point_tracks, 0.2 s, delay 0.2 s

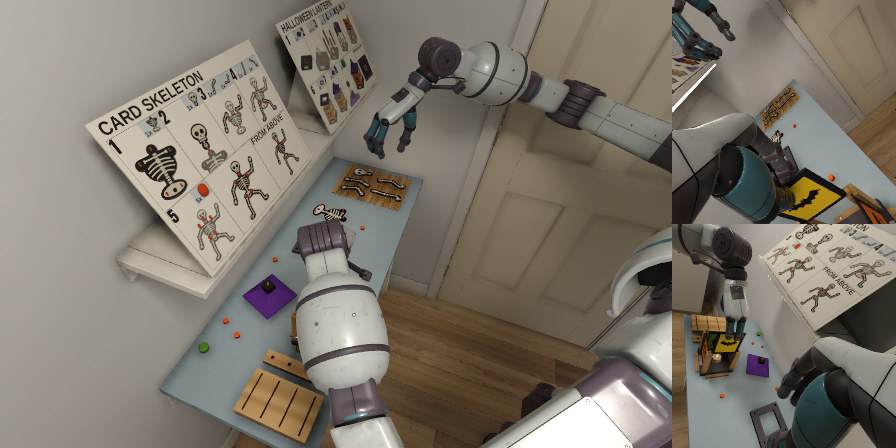R 149 -206 1004, -3 73 68, -92 25 -30, 45, tips 21 25 153, 30 90 155, 6 91 154. L -10 103 925, -21 62 76, -36 67 -65, 0, tips 22 -48 153, 34 -65 154, 10 -66 154. Base. Camera 958, 3 -73 -69
0: (395.6, 106.0, 0.922)
1: (399.8, 145.5, 1.013)
2: (379.1, 150.0, 0.994)
3: (0.021, 0.025, 0.153)
4: (0.030, 0.090, 0.155)
5: (0.006, 0.091, 0.154)
10: (341.9, 235.8, 0.834)
11: (329.5, 266.9, 0.919)
12: (332.5, 261.0, 0.932)
13: (0.022, -0.048, 0.153)
14: (0.034, -0.065, 0.154)
15: (0.010, -0.066, 0.154)
base: (0.000, 0.000, 0.000)

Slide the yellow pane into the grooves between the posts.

0: (395.6, 106.1, 0.922)
1: (399.8, 145.6, 1.014)
2: (379.1, 150.0, 0.994)
5: (0.006, 0.090, 0.154)
10: (341.3, 248.3, 0.863)
11: (329.3, 277.3, 0.947)
12: (332.2, 271.4, 0.960)
13: (0.026, -0.070, 0.145)
14: (0.031, -0.054, 0.150)
15: (0.008, -0.057, 0.149)
